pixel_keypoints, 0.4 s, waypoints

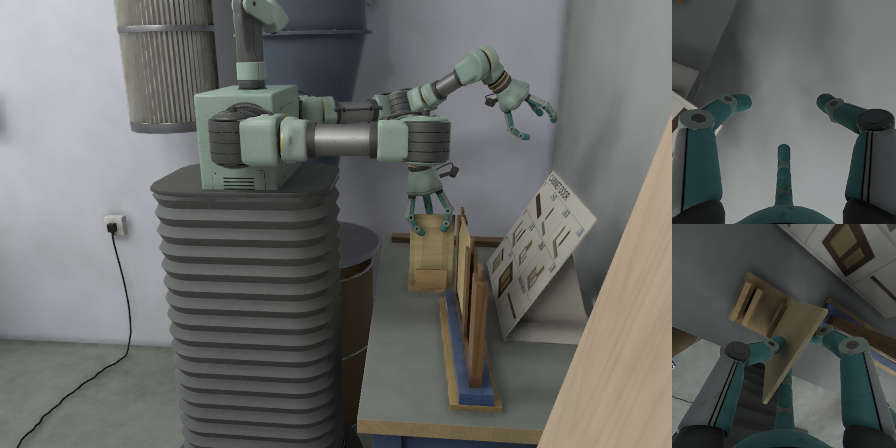R 239 5 1380, 23 93 28, -12 31 -94, 30, tips 0 -5 144, 26 18 147, -27 18 147. L 559 -281 1529, 75 60 29, 27 -67 69, 82, tips 0 49 147, 42 -25 147, -42 -25 147. Base. Camera 600, -2 -95 -31

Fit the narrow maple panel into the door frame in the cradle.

R585417494594483489595489499t500510496i499491498m500490498 L672304500700331502700363498t500500500i500500500m500500500 B500500500
